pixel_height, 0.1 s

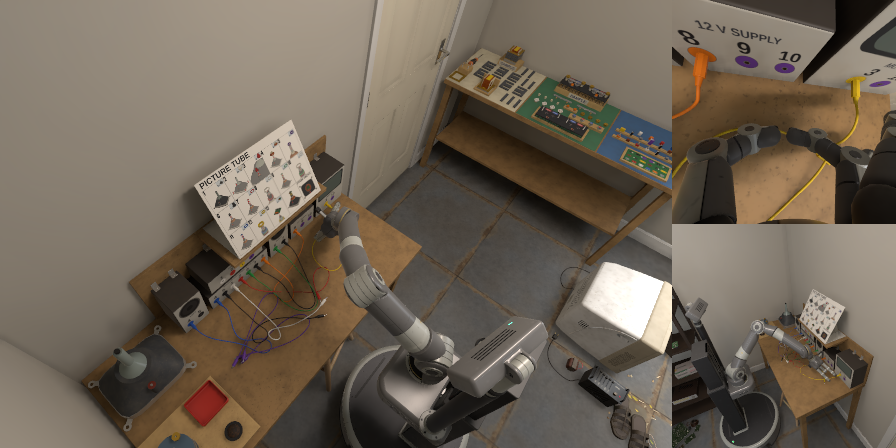R 48 1424 1013, -27 85 45, 62 -20 76, 6, tips 0 -16 158, 30 125 157, 0 13 160, -30 119 162. Camera 1460, 6 81 59, 100 -7 0

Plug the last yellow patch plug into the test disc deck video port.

R323229017500500500501t500499500i500500499m500500500r500506494
